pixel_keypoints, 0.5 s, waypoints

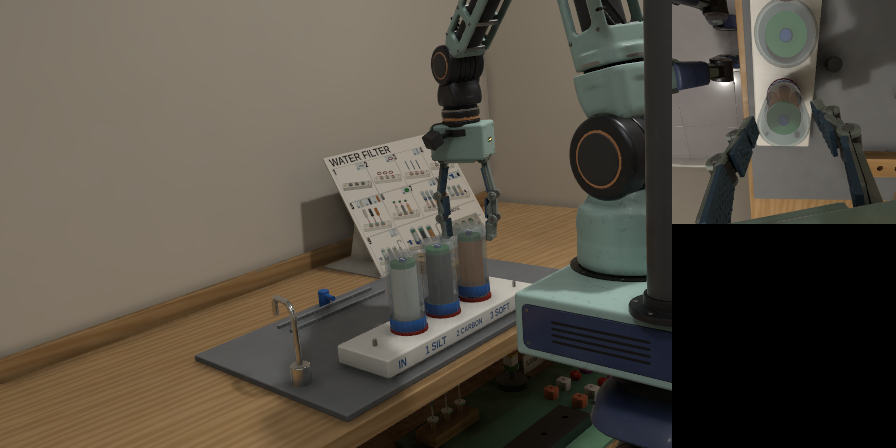R 231 5 1287, 11 97 23, -86 -2 51, 67. Base. Camera 1353, -11 -97 -22

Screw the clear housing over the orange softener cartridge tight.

R626402500651503505610503495 B500500500
